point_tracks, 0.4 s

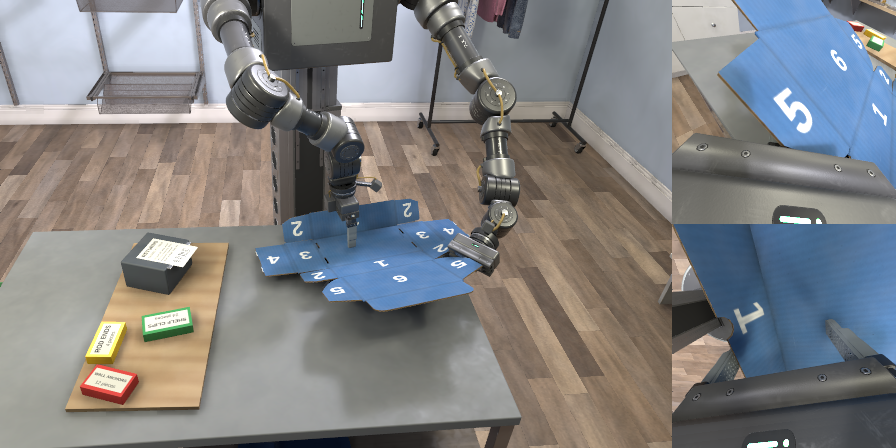R 21 13 1452, 3 77 63, 32 59 -74, 110. L 262 139 1257, -62 71 -32, -74 -41 54, 0. Base. Camera 876, 4 -82 -57
0: (341.9, 191.0, 1.376)
1: (335.1, 213.5, 1.500)
2: (351.4, 243.1, 1.404)
10: (478.2, 245.9, 1.296)
11: (446.0, 282.0, 1.263)
12: (453.4, 286.1, 1.252)
base: (0.000, 0.000, 0.000)

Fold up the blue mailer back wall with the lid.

0: (341.6, 200.4, 1.392)
1: (334.8, 221.8, 1.516)
2: (350.9, 251.8, 1.420)
10: (478.0, 245.9, 1.295)
11: (445.8, 282.0, 1.262)
12: (453.3, 286.1, 1.251)
